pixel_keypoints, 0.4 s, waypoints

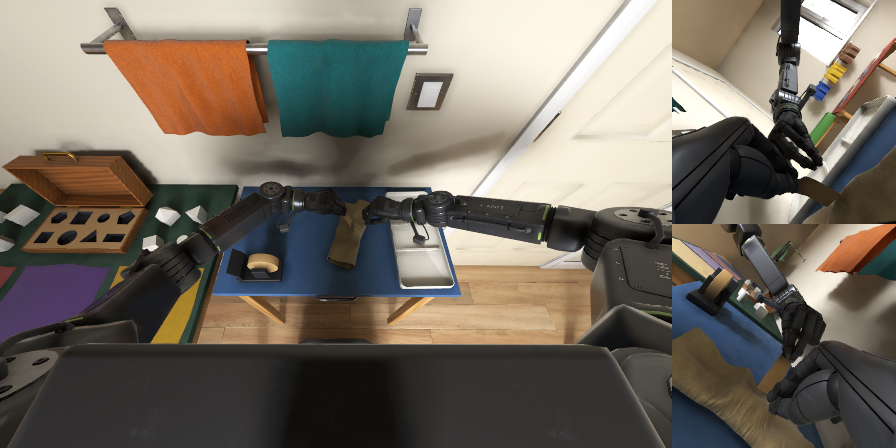R 93 -8 666, -40 36 84, -86 -47 -21, 0, tips 12 34 105, 19 40 105, 5 41 105, -9 34 51, -18 34 46. L 19 -32 654, 72 28 64, -69 23 68, 0, tips 10 -33 105, 16 -41 105, 5 -40 106, -9 -36 47, -18 -35 43. Base. Head 0 58. Camera 1437, 0 -53 -85

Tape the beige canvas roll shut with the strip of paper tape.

R555468500t500504498i500501500m500498499r500500500l501500500 L472462504t505475489i501512495m499512493r500501500l500500500 B500500500
